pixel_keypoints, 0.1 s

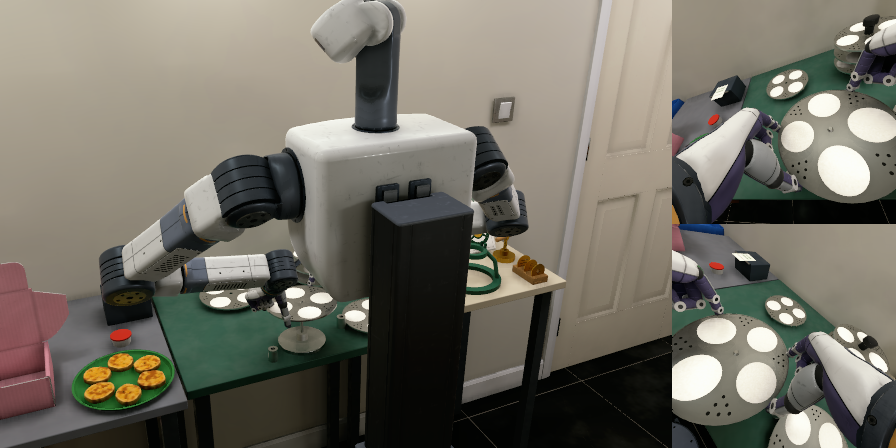R -35 172 1677, -18 96 19, -77 -26 58, 53, tips 12 1 125, 13 93 127, 7 45 63, -10 43 56, -22 42 51. L -146 218 1572, 18 82 55, 67 31 -67, 56, tips 11 1 125, 13 -94 126, 6 -45 63, -10 -43 56, -22 -42 51. Base. Camera 937, 1 -92 -39

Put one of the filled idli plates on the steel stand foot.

R493534500493605502476594497t506508501i502499500m500500501r500500500l500500500 L429577502448641505433625499t504494501i502507501m500500500r500500500l500500500 B500500500
